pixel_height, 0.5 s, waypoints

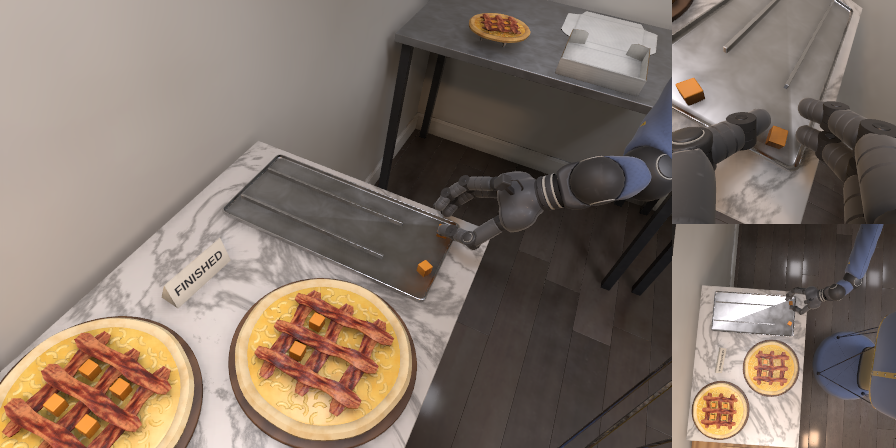R 258 644 649, -71 65 27, 10 -29 95, 25, tips 0 -25 176, 15 23 178, -15 23 178. Base. Camera 702, 5 72 69, 100 -6 0

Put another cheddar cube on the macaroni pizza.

R445226034499500501499t500499500i500499500m500500500 B500500500
